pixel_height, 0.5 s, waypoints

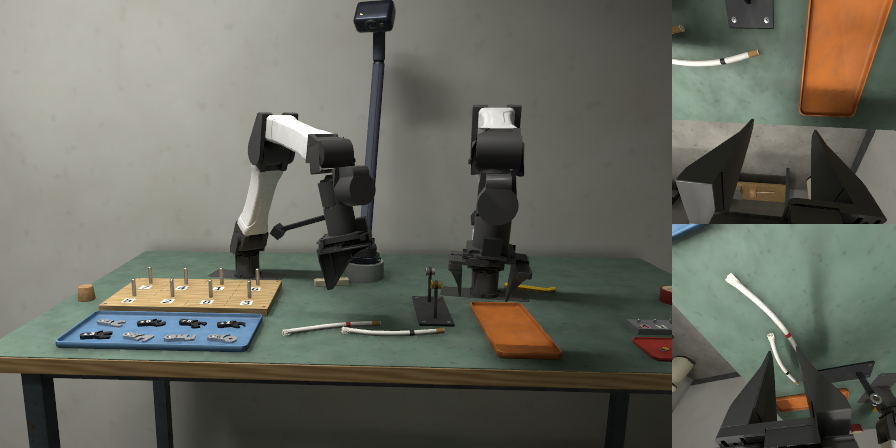R -10 313 1016, 21 98 -6, 13 4 99, 31. L 255 294 895, -5 100 0, 97 5 -23, 75. Camera 406, 0 19 98, 100 0 0

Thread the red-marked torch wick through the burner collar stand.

R349306041501472498500
